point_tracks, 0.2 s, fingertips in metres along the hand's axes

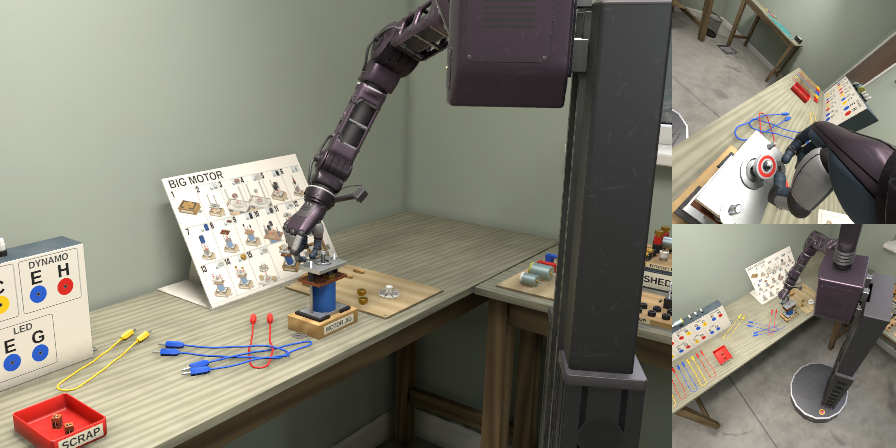R -58 75 1496, 0 96 26, -65 20 -74, 6, tips 14 25 90, 15 51 92, 5 37 54, -9 35 48, -18 35 44. Base. Camera 599, 0 -97 -26
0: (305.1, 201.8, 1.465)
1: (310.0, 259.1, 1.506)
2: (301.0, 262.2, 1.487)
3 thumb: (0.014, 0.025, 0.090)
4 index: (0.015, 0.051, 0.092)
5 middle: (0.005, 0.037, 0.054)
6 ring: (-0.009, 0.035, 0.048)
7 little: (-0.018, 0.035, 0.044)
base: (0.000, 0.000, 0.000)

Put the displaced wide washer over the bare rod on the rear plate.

0: (304.3, 198.8, 1.461)
1: (308.2, 256.7, 1.500)
2: (301.3, 259.0, 1.485)
3 thumb: (0.015, 0.030, 0.088)
4 index: (0.016, 0.047, 0.090)
5 middle: (0.006, 0.037, 0.054)
6 ring: (-0.009, 0.036, 0.048)
